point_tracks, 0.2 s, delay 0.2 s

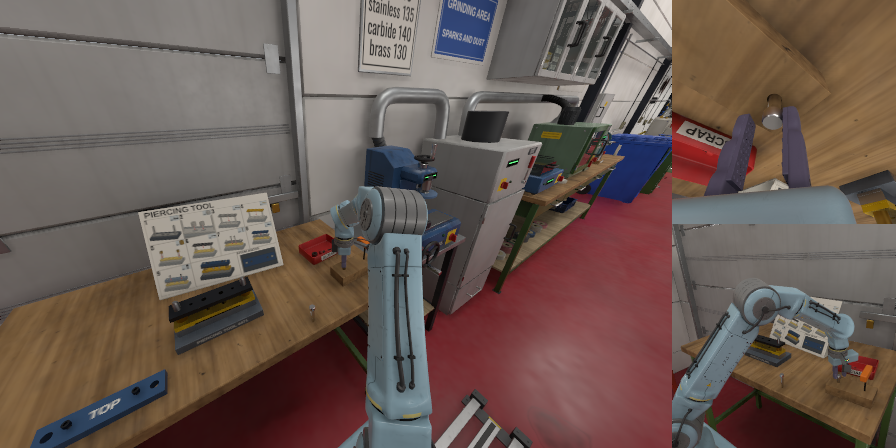R 28 142 812, 0 87 49, -1 49 -87, 27. Base. Camera 585, 0 -88 -48
0: (343.4, 234.1, 0.754)
1: (342.7, 258.2, 0.833)
2: (343.0, 266.4, 0.792)
base: (0.000, 0.000, 0.000)

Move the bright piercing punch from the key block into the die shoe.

0: (343.1, 234.1, 0.754)
1: (342.7, 260.4, 0.821)
2: (342.8, 264.0, 0.804)
